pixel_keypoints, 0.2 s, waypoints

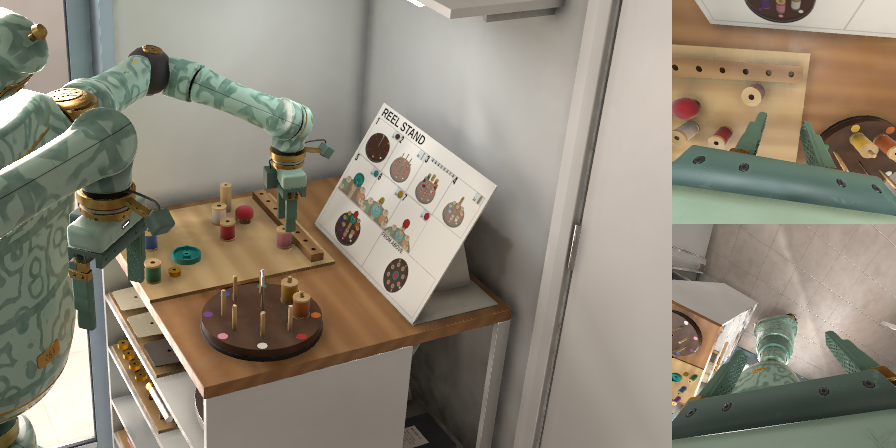R -281 89 1324, -5 88 47, -33 43 -84, 110. L -98 -10 2085, -4 88 47, 29 46 -84, 48. Base. Camera 1086, 5 -88 -47

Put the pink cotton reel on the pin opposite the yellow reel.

R272478500 L450404520453496520446472519 B500500500
